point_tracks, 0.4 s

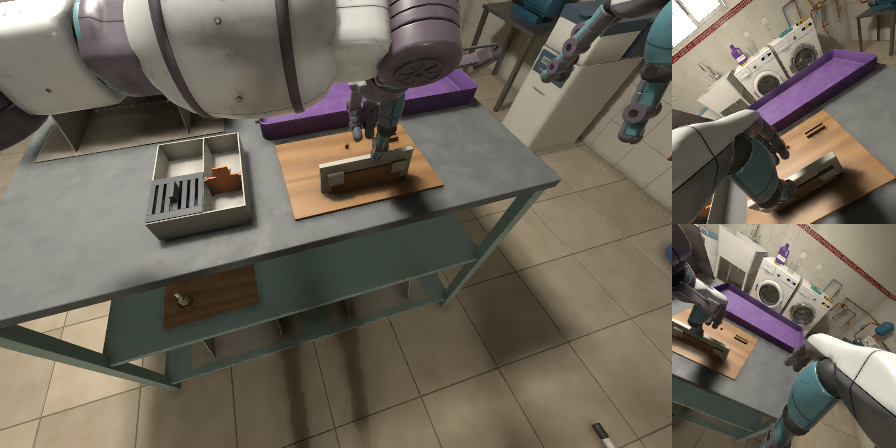R 337 -169 378, 0 59 81, -19 -79 58, 119, tips 21 -14 152, 30 130 154, 6 130 155. L 64 -154 526, 0 59 81, 29 78 -56, 36, tips 21 -30 153, 30 -86 155, 6 -86 154. Base. Camera 446, 0 -59 -81
0: (678.4, -21.1, 0.281)
1: (631.9, 126.7, 0.338)
2: (556.8, 69.7, 0.418)
3: (0.021, -0.014, 0.152)
4: (0.030, 0.130, 0.154)
5: (0.006, 0.130, 0.155)
10: (378.1, 73.1, 0.429)
11: (375.7, 148.7, 0.511)
12: (364.7, 130.0, 0.542)
13: (0.021, -0.030, 0.153)
14: (0.030, -0.086, 0.155)
15: (0.006, -0.086, 0.154)
base: (0.000, 0.000, 0.000)

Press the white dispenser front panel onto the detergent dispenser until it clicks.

0: (678.4, -21.0, 0.281)
1: (631.9, 126.7, 0.338)
2: (556.8, 69.7, 0.418)
10: (377.2, 84.1, 0.440)
11: (373.8, 154.5, 0.524)
12: (365.4, 140.0, 0.549)
13: (0.021, -0.037, 0.153)
14: (0.030, -0.081, 0.155)
15: (0.006, -0.081, 0.154)
